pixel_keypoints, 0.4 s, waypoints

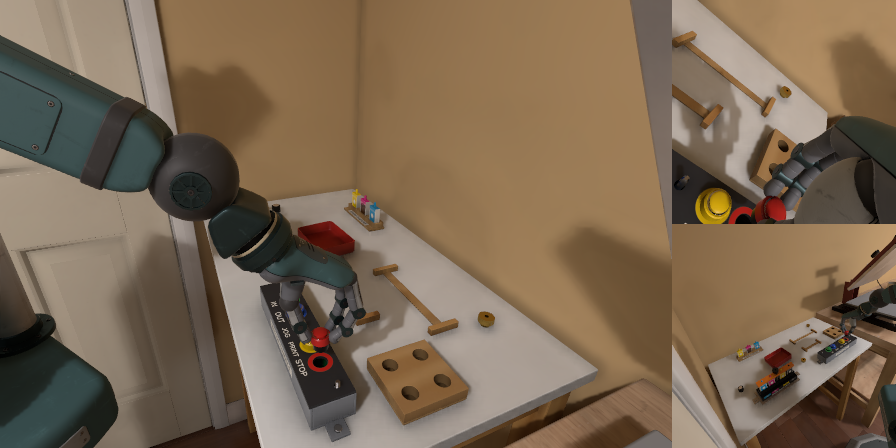R -19 129 453, -1 90 43, 97 -10 23, 17, tips 15 29 124, 24 61 125, 6 62 125. Base. Camera 1263, 0 -90 -43

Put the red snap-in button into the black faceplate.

R481560532475685532492680524t502513496i499492497m500495497 B500500500
